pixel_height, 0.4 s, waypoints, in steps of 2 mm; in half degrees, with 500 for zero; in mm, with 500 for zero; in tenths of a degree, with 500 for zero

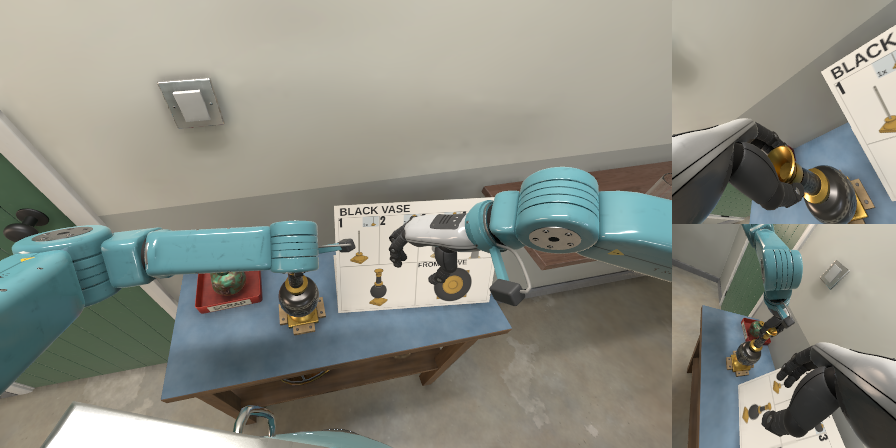R 135 409 259, 0 100 0, -78 0 63, 46, tips 15 17 124, 24 77 125, 6 78 126. L -92 517 336, 2 100 0, 48 -1 -87, 32, tips 15 -22 124, 24 -68 126, 7 -69 125. Base. Camera 1493, 0 76 66, 100 0 0

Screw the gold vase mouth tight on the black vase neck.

R416267542500500500501t500501500i500500500m500500500 L291264488499487502480t502476494i498513496m499512497 B500500500
